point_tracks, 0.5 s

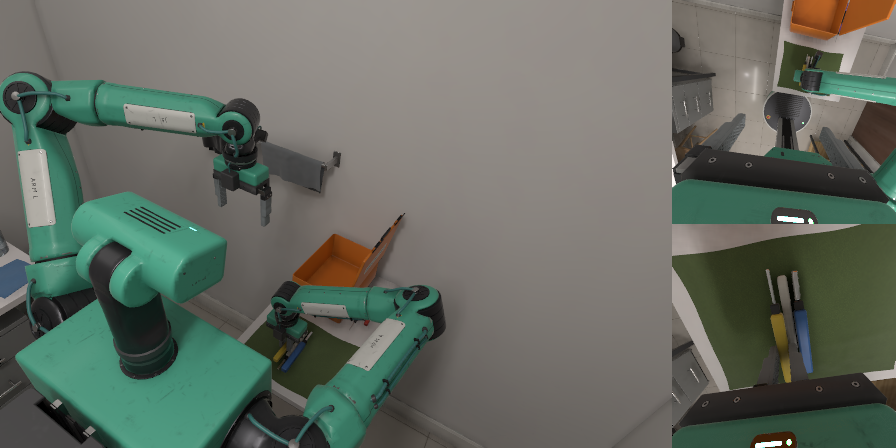R -150 362 1183, -10 78 61, 87 37 -33, 15. L -207 -31 878, -10 79 61, 87 37 -33, 110. Base. Camera 1063, 10 -79 -61
0: (286.0, 318.1, 1.110)
1: (280.2, 340.7, 1.189)
2: (289.9, 346.2, 1.178)
10: (239.8, 161.5, 0.805)
11: (265.9, 219.7, 0.856)
12: (219.8, 198.8, 0.900)
base: (0.000, 0.000, 0.000)

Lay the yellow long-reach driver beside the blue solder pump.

0: (285.8, 320.2, 1.113)
1: (280.6, 343.0, 1.192)
2: (288.6, 347.5, 1.183)
10: (239.8, 161.6, 0.805)
11: (265.9, 219.8, 0.856)
12: (219.8, 198.8, 0.899)
